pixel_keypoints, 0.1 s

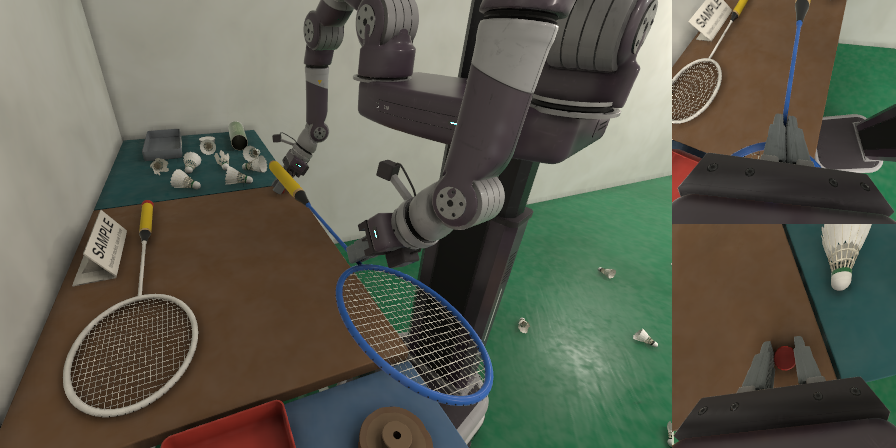R -190 -121 1134, -59 76 26, -26 -49 83, 30. L 37 49 580, -53 35 77, 82 -2 57, 6. Base. Camera 490, 2 -86 -50

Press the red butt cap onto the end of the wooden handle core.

R462392492441440496440433489 L570506500527541498517543503 B500500500
